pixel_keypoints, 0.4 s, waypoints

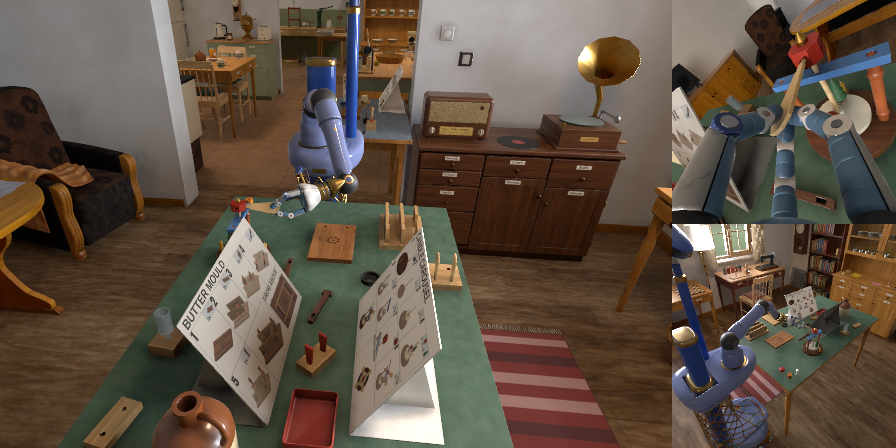R -192 -51 1320, -91 33 -25, -3 54 84, 1, tips 0 -9 147, 6 5 145, -6 5 145. Base. Camera 801, 1 -87 -49

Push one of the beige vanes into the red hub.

R472457500437473503438475497t500514493i487491491m513491491 B500500500
